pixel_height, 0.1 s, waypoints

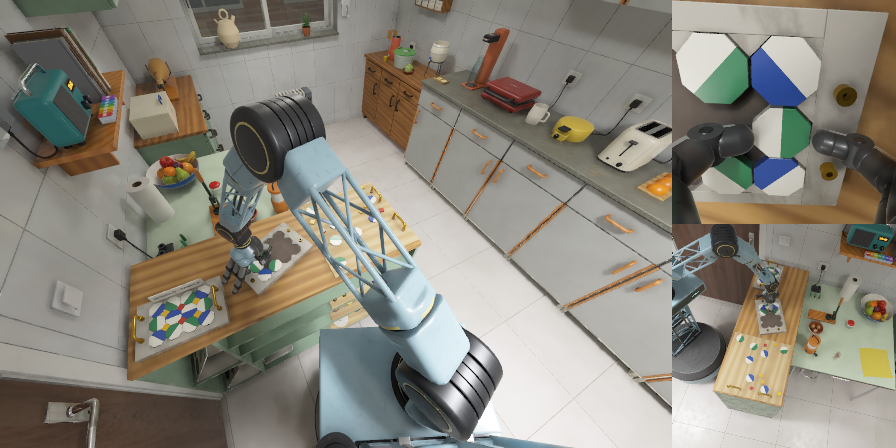R -327 879 467, -1 100 0, -67 0 -75, 49, tips 0 -38 159, 30 117 164, 0 35 161, -30 121 160. Base. Camera 908, 0 79 62, 100 0 0

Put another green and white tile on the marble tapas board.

R255265031500500500501t500500500i500504496m500501500r500500500 B500500500
